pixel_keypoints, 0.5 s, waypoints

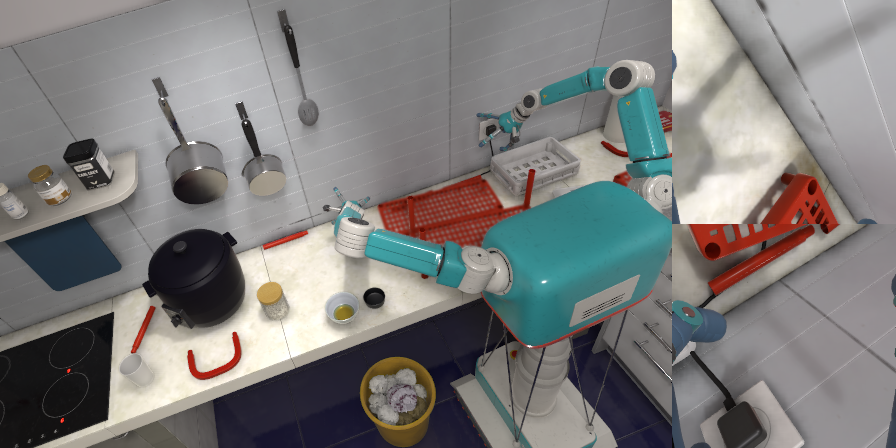R 575 -315 1683, -36 42 83, -58 -80 15, 126, tips 0 -49 121, 78 0 121, 0 97 107, -78 0 121. L 55 -50 1721, 2 -8 100, -57 -82 -5, 126, tips 0 98 105, 78 0 120, 0 -98 106, -78 0 121. Base. Camera 1297, -17 -70 -70

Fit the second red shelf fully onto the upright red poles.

R669349504672399504637369503t500500500i499500500m500501499r499500500 L516466508499457512531492502t500500500i500500500m500500500r501500500 B500500500
